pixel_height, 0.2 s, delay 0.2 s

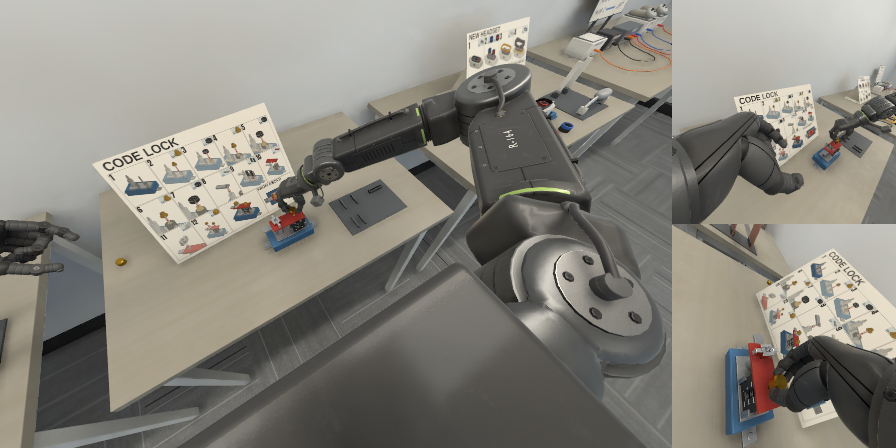R -118 509 397, -3 100 -1, -98 -3 19, 14, tips 13 25 104, 20 51 105, 5 52 105, -8 36 47, -18 35 43. L -417 319 168, 75 64 15, 19 0 -98, 25, tips 13 -14 104, 13 -66 106, 5 -36 62, -9 -34 56, -18 -33 50. Base. Camera 618, 0 83 56, 100 0 0

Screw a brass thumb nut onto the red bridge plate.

R292210104501500501486t502512496i499493498m501495498r500500500l500500500 L060250299500500500501t500500500m500500500r500500499l500500500 B500500500
